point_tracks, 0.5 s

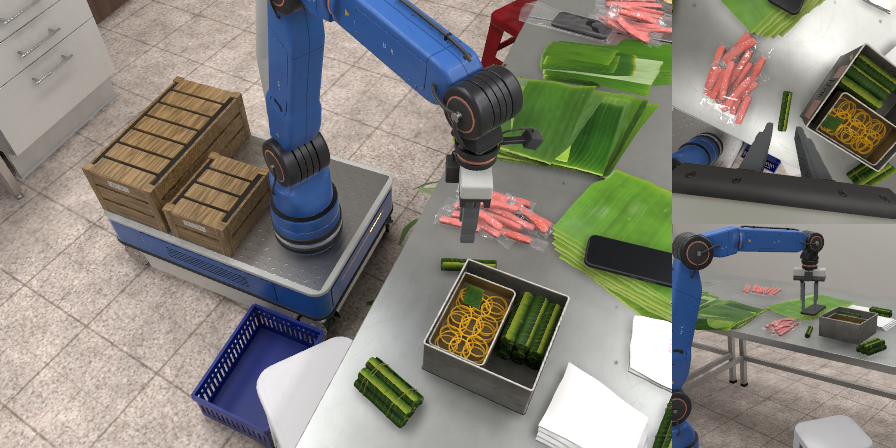R 232 3 1099, 8 65 75, -10 76 -64, 38. Camera 976, -8 -65 -76
0: (472.1, 176.9, 1.008)
1: (465.5, 212.6, 1.117)
2: (466.7, 237.6, 1.080)

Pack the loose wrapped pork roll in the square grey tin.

0: (475.1, 202.3, 1.053)
1: (468.6, 235.1, 1.161)
2: (469.7, 258.2, 1.126)
